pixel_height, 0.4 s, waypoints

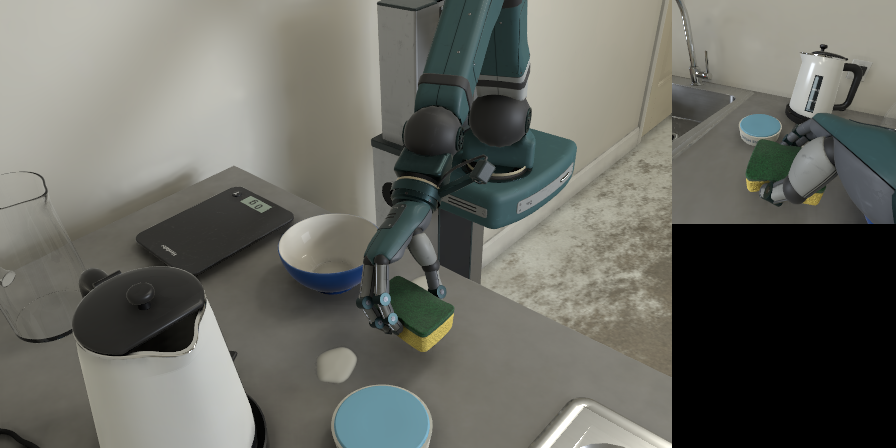R 55 523 591, 21 84 -50, -84 -10 -53, 52, tips 15 11 125, 21 78 125, 4 80 125. Camera 581, -4 55 84, 100 8 0

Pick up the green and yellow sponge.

R380321047500507500485t500506500i500497500m500498500
